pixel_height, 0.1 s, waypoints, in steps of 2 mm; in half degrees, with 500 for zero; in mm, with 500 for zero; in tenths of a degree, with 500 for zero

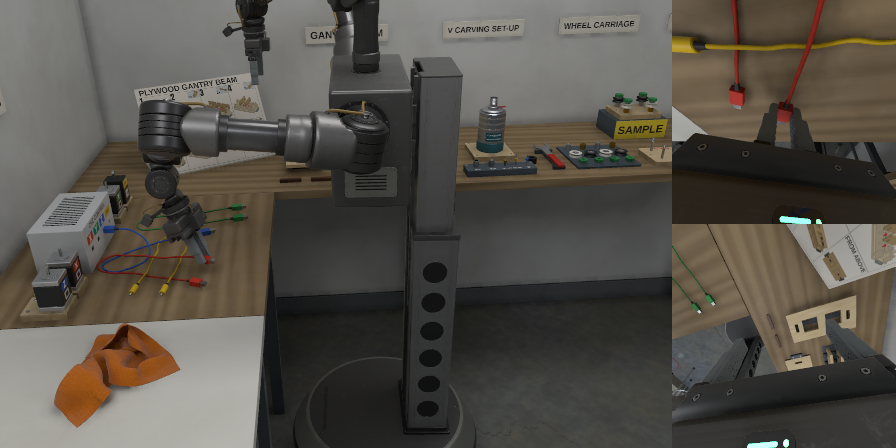R -254 464 1925, 0 100 0, 2 0 100, 110. L -342 750 1312, 35 93 -8, 27 -2 96, 18. Base. Camera 1628, -1 45 89, 100 3 0

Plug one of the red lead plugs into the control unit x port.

R256075582 L193242456508524505482
